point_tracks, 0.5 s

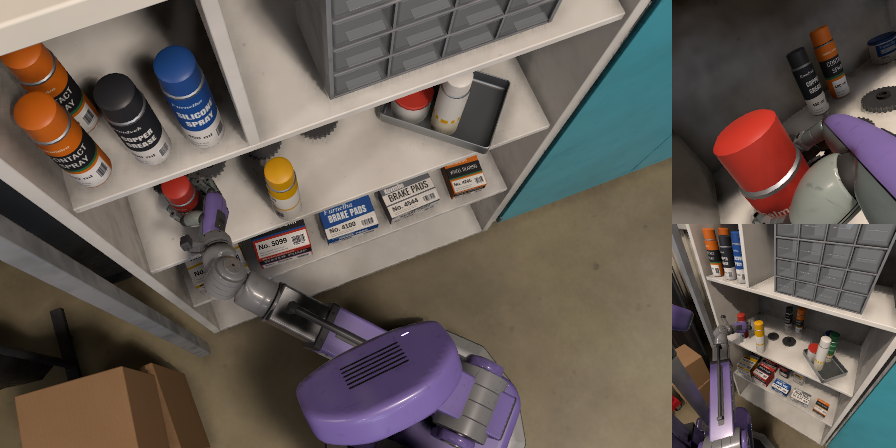R -318 -59 1462, -78 -30 54, 49 -84 24, 53, tips 16 13 122, 20 82 123, 4 81 123, -13 82 119, -28 79 107. Camera 1513, -1 -28 -96
0: (221.7, 211.7, 1.397)
1: (171.7, 209.4, 1.454)
2: (190.9, 180.0, 1.471)
3: (0.016, 0.013, 0.122)
4: (0.020, 0.082, 0.123)
5: (0.004, 0.081, 0.123)
6: (-0.013, 0.082, 0.119)
7: (-0.028, 0.079, 0.107)

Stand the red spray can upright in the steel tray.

0: (223.7, 179.7, 1.349)
1: (175.5, 171.3, 1.410)
2: (193.0, 148.6, 1.422)
3: (0.018, 0.049, 0.111)
4: (0.020, 0.065, 0.122)
5: (0.004, 0.068, 0.120)
6: (-0.012, 0.076, 0.119)
7: (-0.028, 0.078, 0.107)
